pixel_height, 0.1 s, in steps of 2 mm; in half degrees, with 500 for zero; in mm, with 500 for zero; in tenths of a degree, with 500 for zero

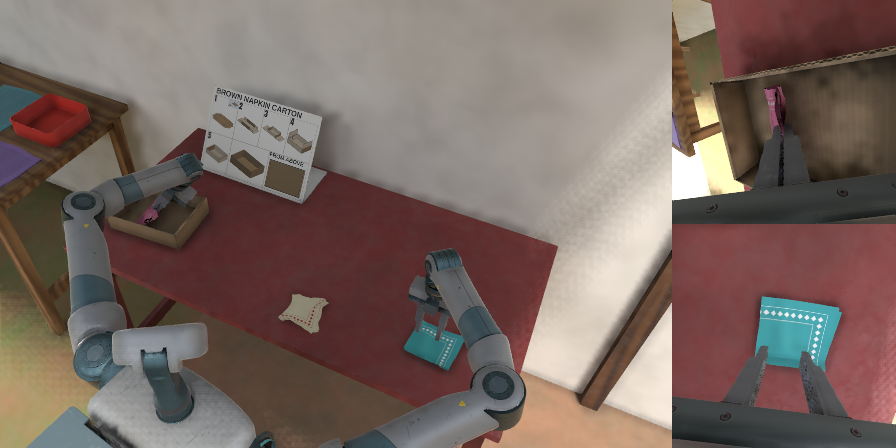R 269 1278 895, 0 100 -1, 88 0 -47, 45. L -550 1307 1386, -54 81 22, 76 58 -29, 2. Base. Camera 2158, 1 70 71, 100 -2 0

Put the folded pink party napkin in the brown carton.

R428330440500500500500 L163210419504500510503 B500500500
